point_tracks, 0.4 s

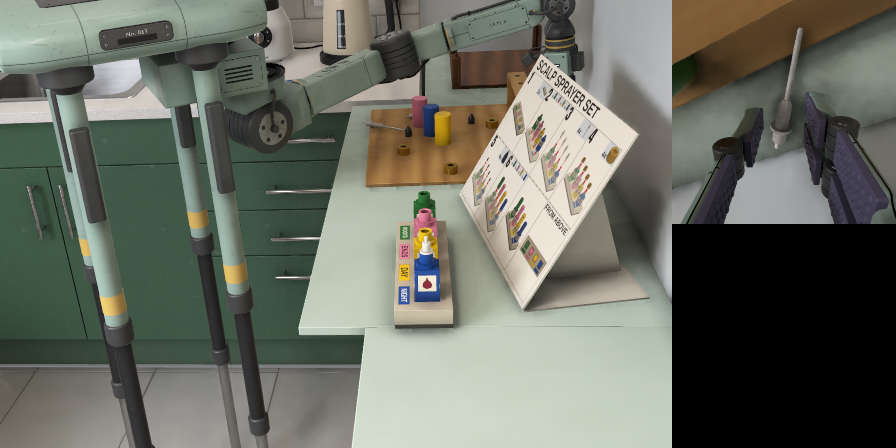R 511 -249 1891, 16 91 40, 47 -42 77, 32. Base. Camera 1585, -7 -89 -44
0: (560.0, 59.5, 1.843)
1: (559.7, 115.8, 1.871)
2: (565.8, 108.4, 1.911)
base: (0.000, 0.000, 0.000)

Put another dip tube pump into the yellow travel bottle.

0: (560.3, 66.9, 1.851)
1: (560.0, 122.8, 1.878)
2: (566.2, 115.3, 1.918)
